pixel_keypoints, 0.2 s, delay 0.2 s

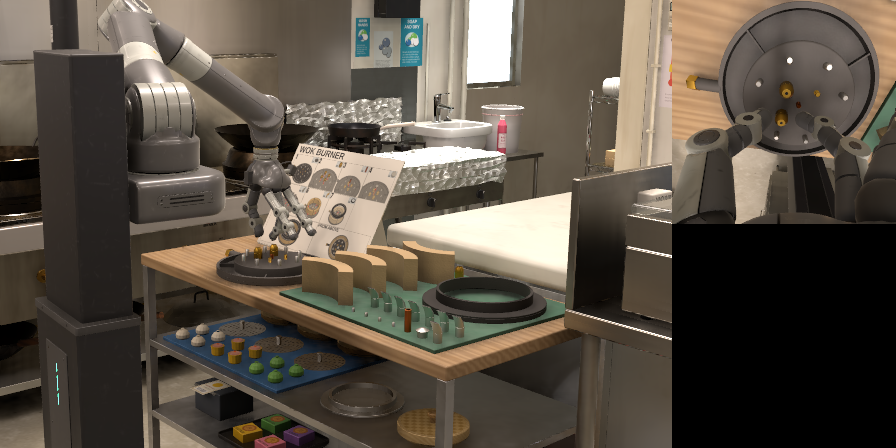R -170 14 2441, -1 98 21, 73 15 -67, 28, tips 0 -27 176, 30 125 157, 0 24 178, -30 124 157. Camera 632, 1 -98 -21

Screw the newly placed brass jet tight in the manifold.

R423451496421520499424526493t500501499i500500500m500500500r500500500
